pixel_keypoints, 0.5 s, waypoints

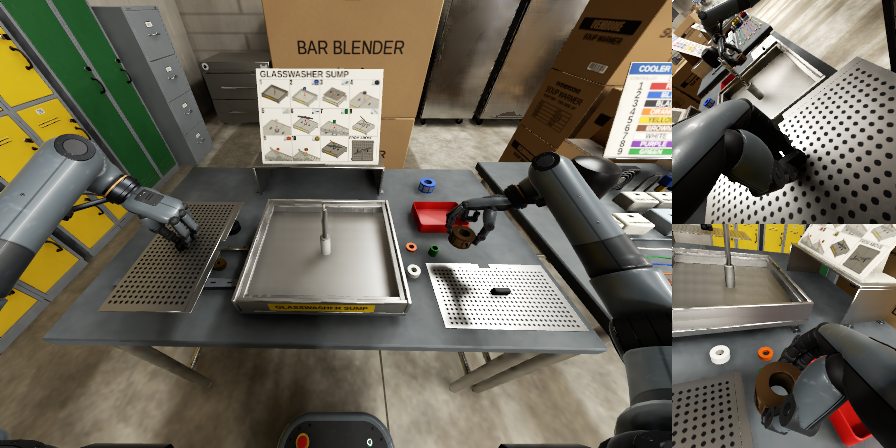R 357 27 630, -27 88 40, -78 -44 45, 50, tips 17 12 123, 26 78 124, 6 78 125, -13 42 57. L -375 38 545, 2 70 71, -100 0 3, 8, tips 16 -35 123, 25 -59 125, 6 -59 124, -14 -43 56. Base. Head 0 45. Camera 554, 0 -71 -71

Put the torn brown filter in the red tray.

R648454502635520507616507496t502524496i499487498m500486497r500499501 L316464501342521500350521501t504470486i499517493m500514493r500500500 B616500499 E501500
